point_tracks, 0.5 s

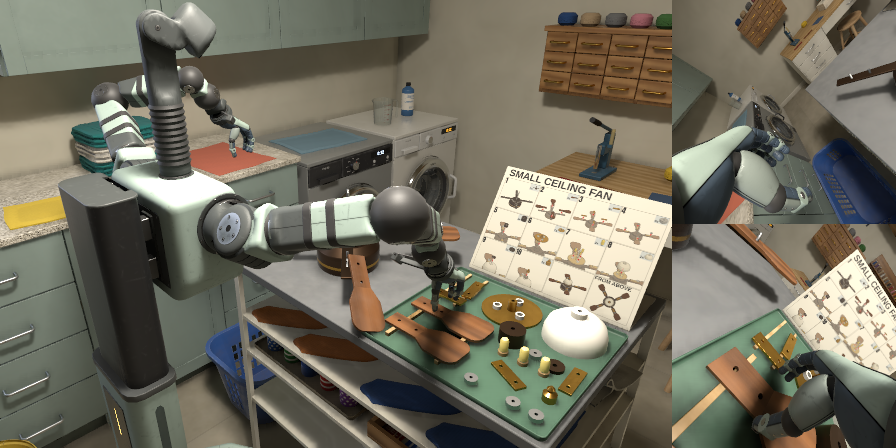R 254 180 1179, 1 91 42, 72 -30 62, 57, tips 13 4 105, 20 74 105, 5 74 105, -8 34 55. L -281 -218 1507, 2 91 42, -59 35 -73, 48, tips 13 -9 104, 17 -70 106, 4 -70 105, -10 -71 103. Base. Camera 712, -1 -91 -42
0: (447.7, 254.6, 1.129)
1: (433.5, 306.4, 1.155)
2: (453.1, 293.4, 1.203)
3: (0.013, 0.004, 0.105)
4: (0.020, 0.074, 0.105)
5: (0.005, 0.074, 0.105)
6: (-0.008, 0.034, 0.055)
10: (237.2, 110.0, 1.457)
11: (232.6, 153.0, 1.483)
12: (249.2, 147.5, 1.532)
13: (0.013, -0.009, 0.104)
14: (0.017, -0.070, 0.106)
15: (0.004, -0.070, 0.105)
16: (-0.010, -0.071, 0.103)
base: (0.000, 0.000, 0.000)

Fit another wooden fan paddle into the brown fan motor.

0: (446.9, 266.2, 1.142)
1: (432.9, 317.1, 1.169)
2: (452.2, 303.8, 1.217)
4: (0.020, 0.075, 0.105)
5: (0.005, 0.075, 0.105)
6: (-0.008, 0.034, 0.054)
10: (237.3, 110.0, 1.457)
11: (232.8, 153.0, 1.483)
12: (249.4, 147.5, 1.532)
14: (0.018, -0.070, 0.105)
15: (0.003, -0.070, 0.106)
